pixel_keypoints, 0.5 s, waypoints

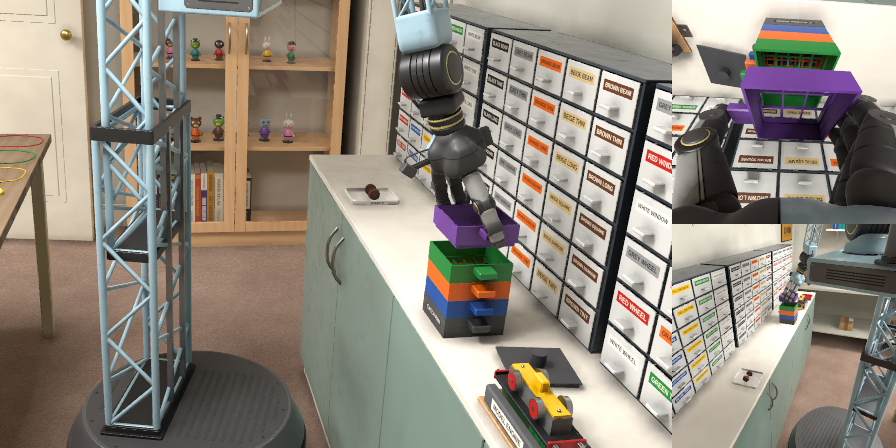R 249 -11 1386, 34 85 40, -21 -35 91, 142, tips 0 -83 177, 30 82 179, 0 81 179, -30 81 179. Camera 674, 6 -93 -35

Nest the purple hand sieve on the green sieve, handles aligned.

R620401498656512502625471493t500514503i500493502m500493502r500492502
